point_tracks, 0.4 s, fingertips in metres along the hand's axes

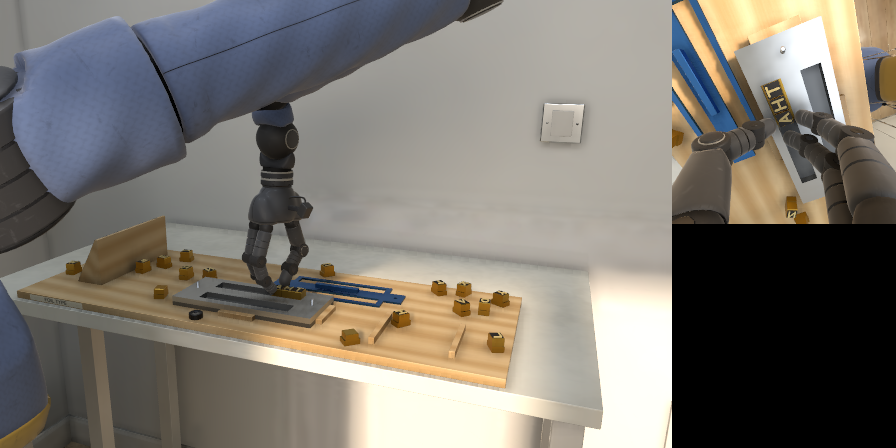R -114 103 1116, -3 98 19, -70 12 -70, 16, tips 0 -22 176, 15 23 179, -15 10 177. Base. Camera 447, 1 -97 -26
0: (275.7, 215.1, 1.093)
1: (282.3, 275.8, 1.129)
2: (267.6, 279.2, 1.104)
3 thumb: (0.000, -0.022, 0.176)
4 index: (0.015, 0.023, 0.179)
5 middle: (-0.015, 0.010, 0.177)
base: (0.000, 0.000, 0.000)

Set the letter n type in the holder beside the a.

0: (255.1, 207.0, 1.132)
1: (265.8, 268.0, 1.156)
2: (239.9, 268.8, 1.136)
3 thumb: (0.000, -0.028, 0.177)
4 index: (0.015, 0.027, 0.178)
5 middle: (-0.015, 0.026, 0.178)
